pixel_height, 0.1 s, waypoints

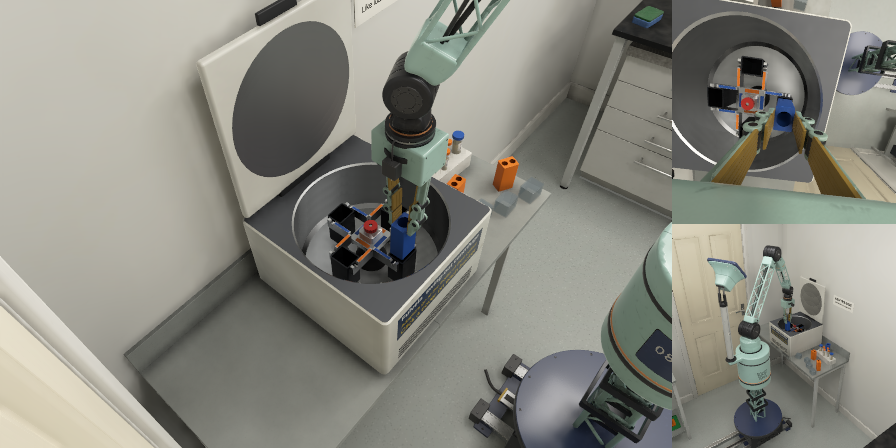R 93 852 719, 0 100 0, 74 0 -67, 36. Base. Camera 1167, -5 77 64, 100 6 0

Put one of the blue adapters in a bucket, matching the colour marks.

R404220308500500500465
